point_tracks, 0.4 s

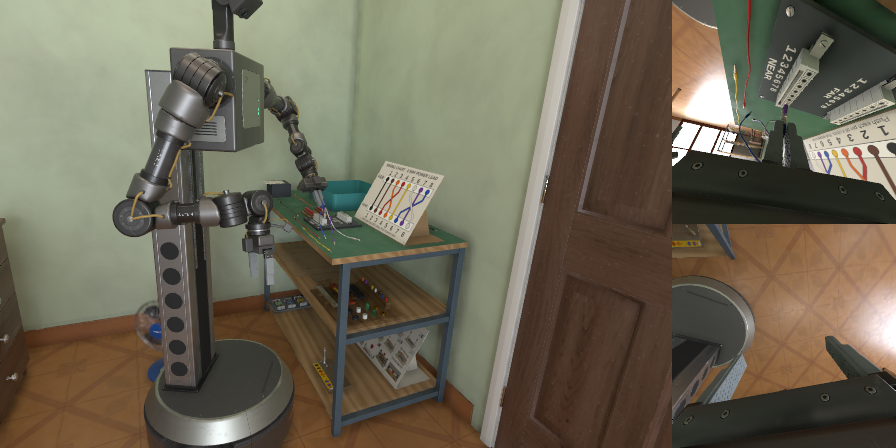R -209 148 1089, 5 99 9, 53 5 -84, 110. L -64 -86 1654, 35 88 -32, 83 -13 55, 5. Base. Camera 1265, 5 -96 -28
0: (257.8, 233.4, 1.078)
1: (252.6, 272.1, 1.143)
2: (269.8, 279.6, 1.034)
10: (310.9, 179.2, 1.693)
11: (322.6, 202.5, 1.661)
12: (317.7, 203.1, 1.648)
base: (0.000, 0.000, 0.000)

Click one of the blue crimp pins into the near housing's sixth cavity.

0: (257.5, 233.4, 1.078)
1: (252.4, 272.1, 1.143)
2: (269.6, 279.6, 1.034)
10: (311.3, 179.9, 1.694)
11: (322.6, 203.3, 1.660)
12: (318.6, 203.7, 1.649)
